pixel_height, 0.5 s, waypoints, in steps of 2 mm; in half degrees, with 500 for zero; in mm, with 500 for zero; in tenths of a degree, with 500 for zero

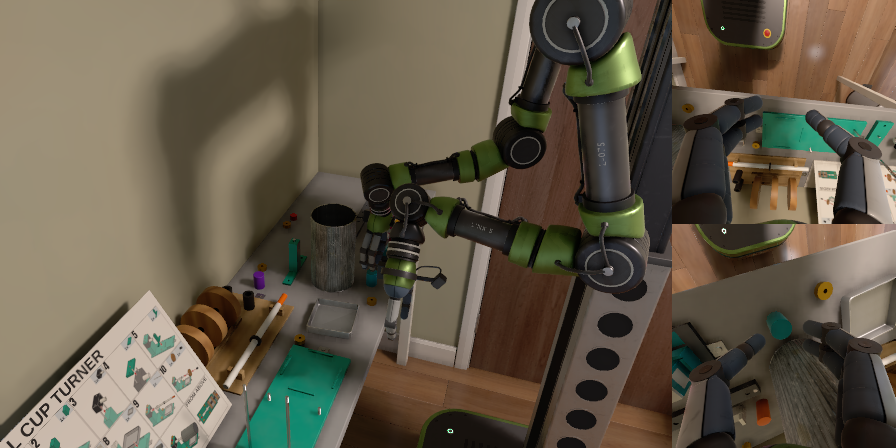R 112 881 1227, -12 96 -24, -45 -27 -85, 41, tips 0 -30 145, 12 29 146, -12 28 147. L 128 758 855, 0 100 0, -30 0 -95, 47, tips 0 33 145, 12 -31 147, -12 -31 147. Base. Camera 1751, 1 53 85, 100 -2 0

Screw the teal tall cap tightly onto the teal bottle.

R372272417500500500501t500500500i500500500m500501499 L394321496500500500501t500500500i500499500m500499500
